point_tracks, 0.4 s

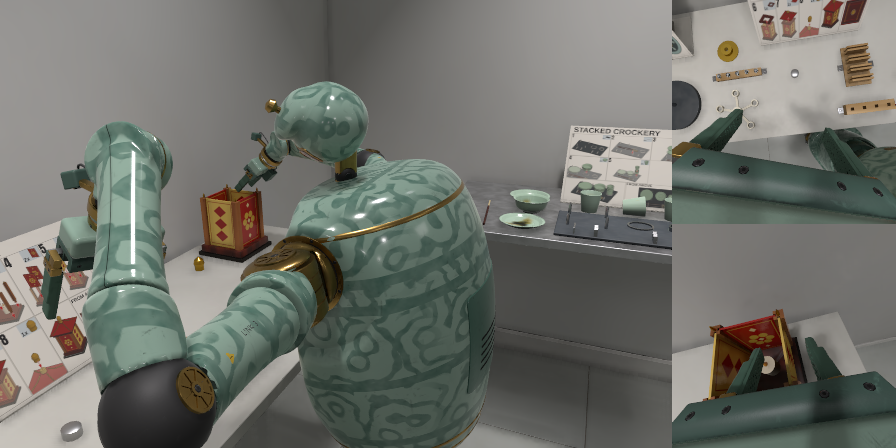R -282 -122 1701, -63 56 54, 45 -30 84, 58. L -308 96 710, -37 80 48, 69 -11 71, 110. Base. Camera 649, -2 -94 -33
0: (266.2, 160.0, 1.636)
1: (237.0, 186.9, 1.668)
2: (251.8, 180.9, 1.734)
10: (115.0, 223.1, 0.653)
11: (145.6, 286.8, 0.757)
12: (45.1, 307.1, 0.664)
base: (0.000, 0.000, 0.000)

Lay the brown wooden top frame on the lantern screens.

0: (265.9, 150.2, 1.624)
1: (236.6, 177.6, 1.656)
2: (251.5, 171.8, 1.722)
10: (114.9, 223.3, 0.653)
11: (145.4, 287.0, 0.757)
12: (45.0, 307.2, 0.664)
